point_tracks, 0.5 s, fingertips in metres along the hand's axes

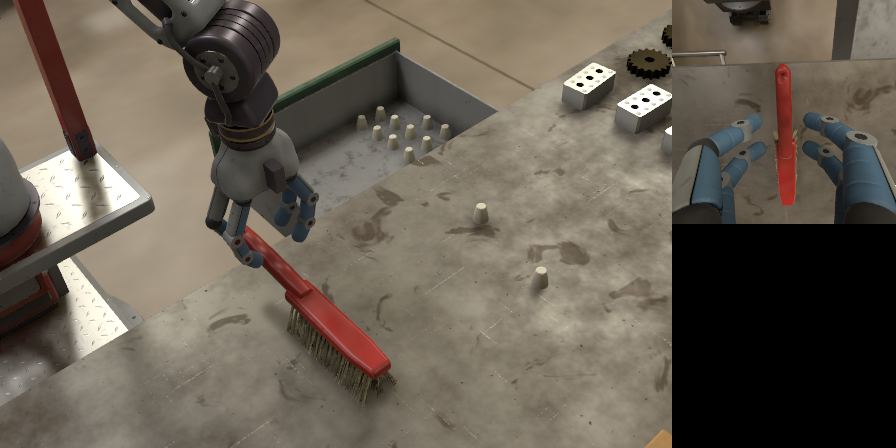R -80 14 971, 8 72 68, 79 -47 40, 45, tips 18 -32 147, 18 30 147, -18 30 147, -18 -30 147. Camera 1644, -8 -72 -69
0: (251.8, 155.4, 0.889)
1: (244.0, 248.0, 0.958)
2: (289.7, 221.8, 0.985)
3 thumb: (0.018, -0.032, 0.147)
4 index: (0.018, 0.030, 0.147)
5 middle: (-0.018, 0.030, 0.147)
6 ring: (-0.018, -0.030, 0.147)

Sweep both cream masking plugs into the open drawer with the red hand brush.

0: (256.7, 180.2, 0.918)
1: (255.2, 264.5, 0.991)
2: (286.7, 246.1, 1.010)
3 thumb: (0.018, -0.021, 0.147)
4 index: (0.018, 0.021, 0.147)
5 middle: (-0.018, 0.021, 0.147)
6 ring: (-0.018, -0.021, 0.147)
